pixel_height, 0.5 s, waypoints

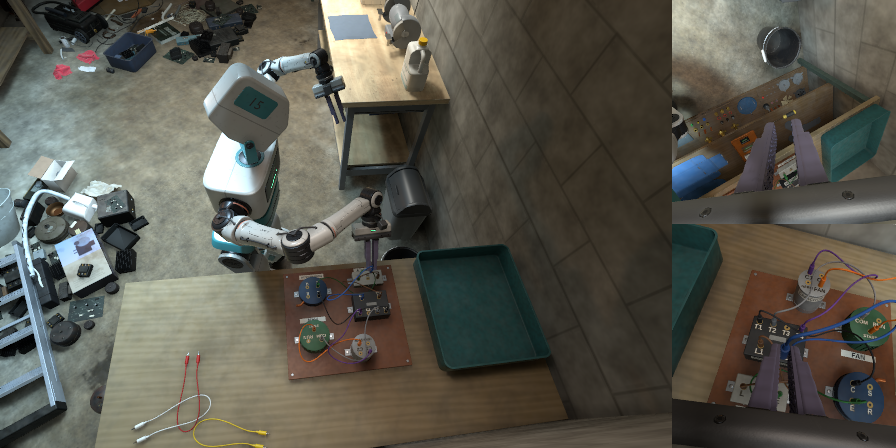R 195 1168 531, 9 81 -59, -98 -3 -19, 11. L 82 1091 1184, 39 82 -42, 91 -41 5, 20. Base. Camera 1411, 5 86 52, 100 -6 0

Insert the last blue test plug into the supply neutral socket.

R371264154488533497489 L339119320500500500500 B500500500
